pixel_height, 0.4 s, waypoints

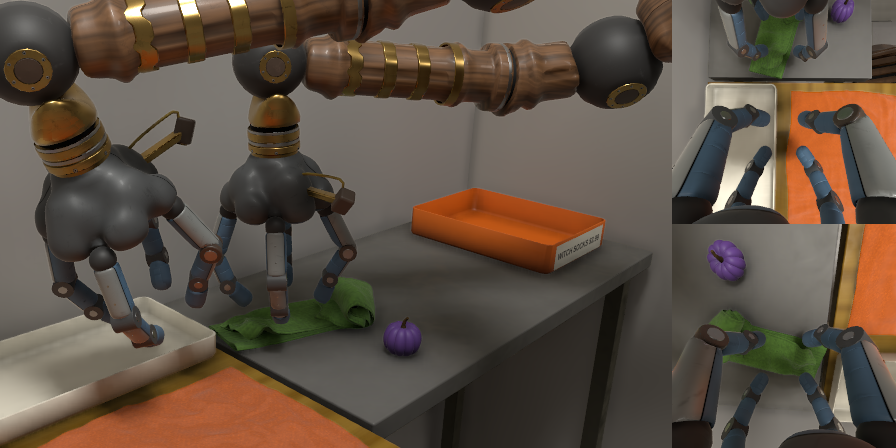R -51 369 853, 7 100 6, -100 7 -2, 76, tips 0 -48 178, 48 0 179, 0 47 179, -48 0 179. L -173 322 704, 26 91 34, 96 -27 1, 60, tips 0 40 178, 40 0 179, 0 -40 179, -40 0 179. Base. Camera 430, 1 31 95, 100 -4 0

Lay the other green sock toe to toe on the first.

R243290062499512499501t500501500i500500500m500501500r500500500 L154301107500500500501t500500500i500500500m500500500r500500500 B500500500
